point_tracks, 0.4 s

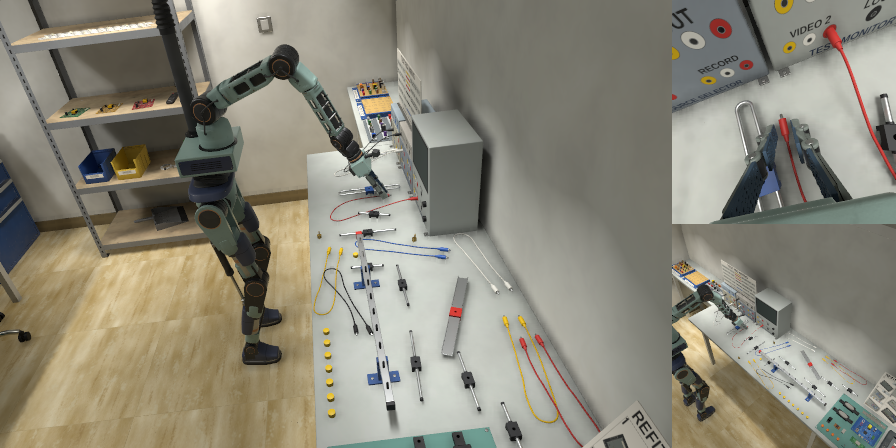R 187 -129 1936, 59 69 43, -5 56 -83, 26. Base. Camera 994, -10 -83 -55
0: (364.8, 168.8, 1.884)
1: (381.5, 187.9, 1.955)
2: (381.8, 193.6, 1.917)
base: (0.000, 0.000, 0.000)

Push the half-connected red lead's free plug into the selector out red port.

0: (364.9, 169.0, 1.884)
1: (381.6, 189.8, 1.944)
2: (381.7, 192.4, 1.927)
